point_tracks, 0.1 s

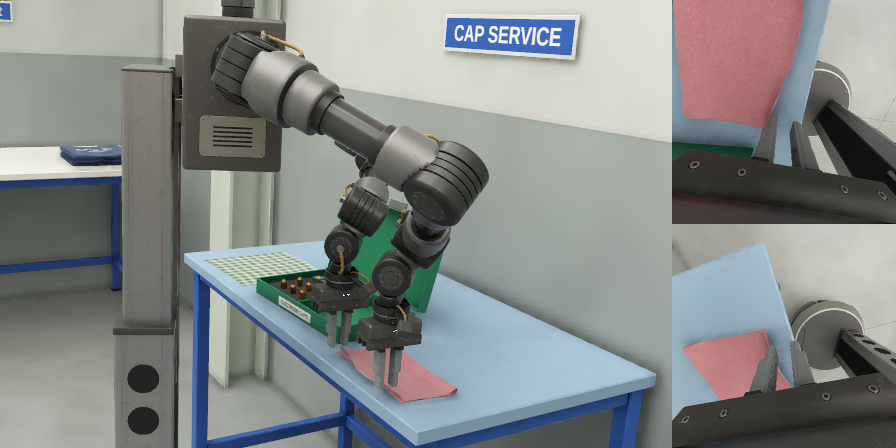R 93 290 1486, -6 97 23, -90 5 -43, 18. L 4 242 1667, -6 97 23, -90 5 -43, 18. Base. Camera 659, 5 -97 -23
0: (389.7, 318.0, 1.459)
1: (394.0, 377.7, 1.495)
2: (376.0, 380.5, 1.478)
10: (340.3, 284.0, 1.640)
11: (328.6, 340.1, 1.659)
12: (345.2, 338.1, 1.675)
base: (0.000, 0.000, 0.000)

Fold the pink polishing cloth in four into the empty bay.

0: (390.0, 316.1, 1.458)
1: (397.2, 375.1, 1.498)
2: (373.1, 379.4, 1.473)
10: (340.5, 282.2, 1.639)
11: (320.8, 339.7, 1.648)
12: (353.1, 335.1, 1.684)
